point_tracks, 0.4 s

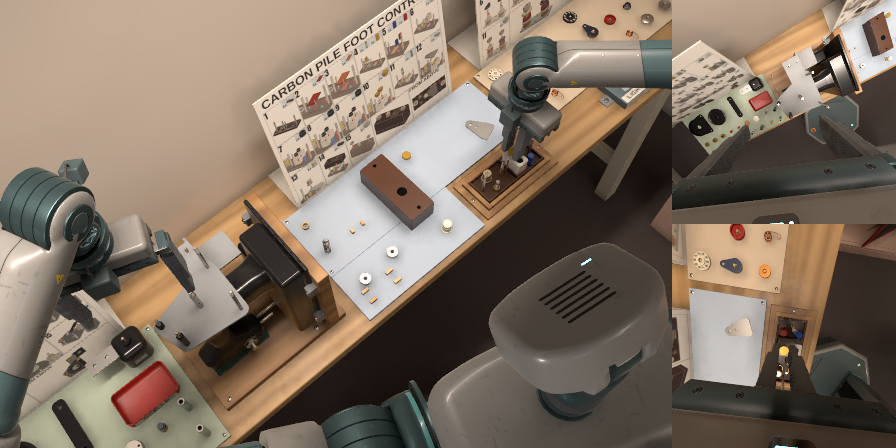R 344 -146 1380, 8 43 90, 63 67 -38, 17. L -263 99 938, 9 44 89, 94 -34 7, 128. Base. Camera 1260, -9 -44 -90
0: (521.4, 112.4, 1.272)
1: (505.2, 141.9, 1.387)
2: (519.1, 153.9, 1.373)
10: (101.0, 263.0, 0.830)
11: (189.4, 279.0, 0.943)
12: (81.7, 317.6, 0.932)
base: (0.000, 0.000, 0.000)

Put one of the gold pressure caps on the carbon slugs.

0: (521.3, 113.1, 1.275)
1: (508.2, 145.2, 1.386)
2: (515.8, 151.7, 1.378)
10: (101.1, 263.1, 0.830)
11: (189.4, 279.1, 0.943)
12: (81.7, 317.6, 0.932)
